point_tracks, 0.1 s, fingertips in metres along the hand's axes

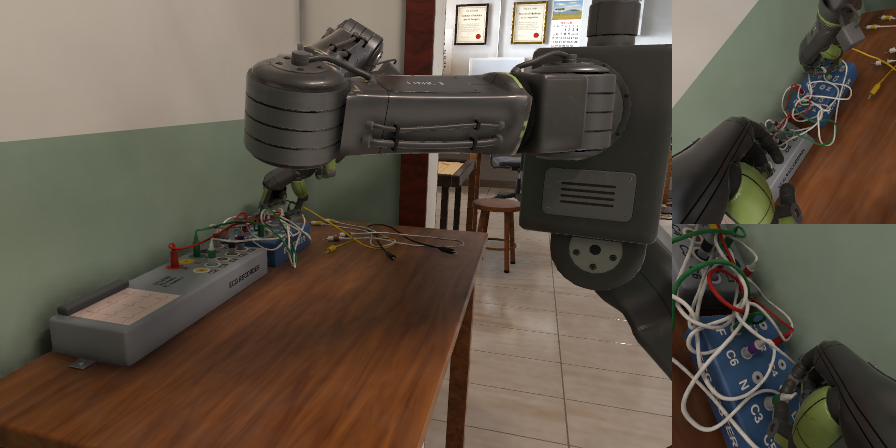R -117 -9 1194, -10 93 36, -97 -1 -24, 1, tips 19 34 107, 18 56 109, 7 45 63, -10 42 56, -22 41 51. L -41 -70 901, -1 97 23, 71 17 -68, 12, tips 17 -28 106, 18 -67 108, 6 -43 74, -10 -40 66, -21 -39 60. Base. Camera 333, 1 -97 -23
0: (283.2, 163.7, 1.151)
1: (284.5, 218.6, 1.196)
2: (274.4, 218.5, 1.191)
3 thumb: (0.019, 0.034, 0.107)
4 index: (0.018, 0.056, 0.109)
5 middle: (0.007, 0.045, 0.063)
6 ring: (-0.010, 0.042, 0.056)
7 little: (-0.022, 0.041, 0.051)
10: (309.6, 102.5, 0.874)
11: (316.5, 180.6, 0.890)
12: (302.7, 178.2, 0.912)
13 thumb: (0.017, -0.028, 0.106)
14 index: (0.018, -0.067, 0.108)
15 middle: (0.006, -0.043, 0.074)
16 ring: (-0.010, -0.040, 0.066)
17 little: (-0.021, -0.039, 0.060)
base: (0.000, 0.000, 0.000)

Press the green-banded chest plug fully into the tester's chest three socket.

0: (283.7, 170.0, 1.153)
1: (285.0, 224.6, 1.198)
2: (275.6, 224.5, 1.193)
3 thumb: (0.020, 0.053, 0.095)
4 index: (0.023, 0.035, 0.094)
6 ring: (-0.010, 0.041, 0.057)
7 little: (-0.021, 0.041, 0.052)
10: (309.2, 102.7, 0.874)
11: (316.3, 180.8, 0.890)
12: (302.3, 178.4, 0.913)
13 thumb: (0.018, -0.027, 0.107)
14 index: (0.019, -0.067, 0.108)
